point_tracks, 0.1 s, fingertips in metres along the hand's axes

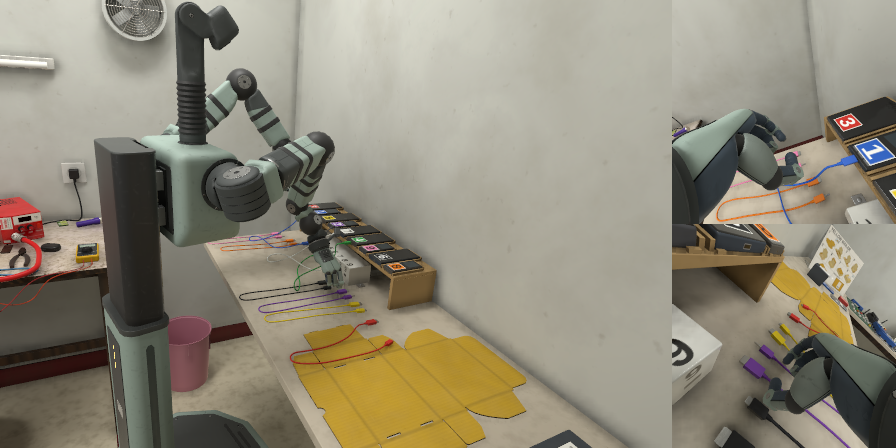R -2 186 1325, 11 91 41, 44 32 -84, 14, tips 14 21 90, 14 58 92, 6 36 62, -8 34 55. L -168 -115 1619, 32 74 59, 63 30 -72, 11, tips 14 -23 90, 15 -56 92, 5 -36 62, -8 -34 55. Base. Camera 647, 8 -94 -33
0: (329.7, 249.6, 1.276)
1: (331.8, 282.3, 1.339)
2: (336.8, 287.2, 1.311)
3 thumb: (0.014, 0.021, 0.090)
4 index: (0.014, 0.058, 0.092)
5 middle: (0.006, 0.036, 0.062)
6 ring: (-0.008, 0.034, 0.055)
10: (276.4, 165.4, 1.548)
11: (291.9, 193.0, 1.608)
12: (287.2, 190.9, 1.630)
13 thumb: (0.014, -0.023, 0.090)
14 index: (0.015, -0.056, 0.092)
15 middle: (0.005, -0.036, 0.062)
16 ring: (-0.008, -0.034, 0.055)
base: (0.000, 0.000, 0.000)

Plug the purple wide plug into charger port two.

0: (329.4, 252.4, 1.279)
1: (331.5, 284.8, 1.342)
2: (336.6, 289.8, 1.313)
3 thumb: (0.015, 0.020, 0.091)
10: (276.3, 165.4, 1.548)
11: (291.8, 192.9, 1.608)
12: (287.1, 190.8, 1.630)
